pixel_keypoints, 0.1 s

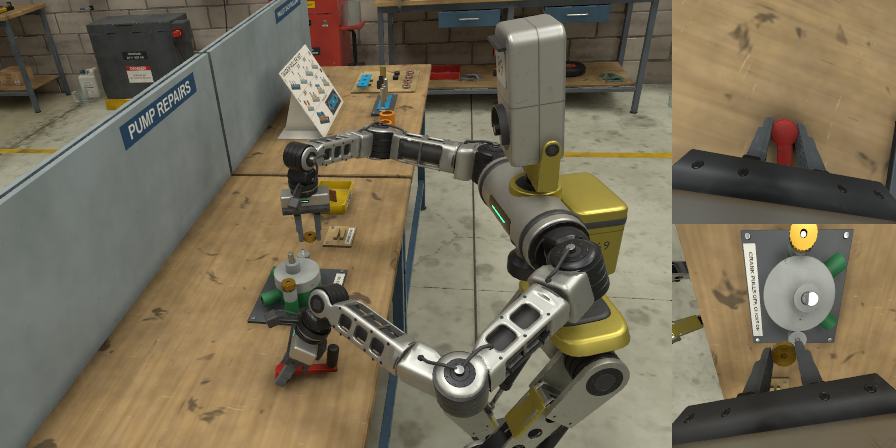R -63 27 1401, 8 86 51, -100 9 1, 31. L -109 304 1182, -46 76 46, 5 -49 87, 31. Base. Camera 1725, -8 -85 -51

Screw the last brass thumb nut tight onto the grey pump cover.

R461452505470515506463518504 L472661500448710496445730504 B500500500
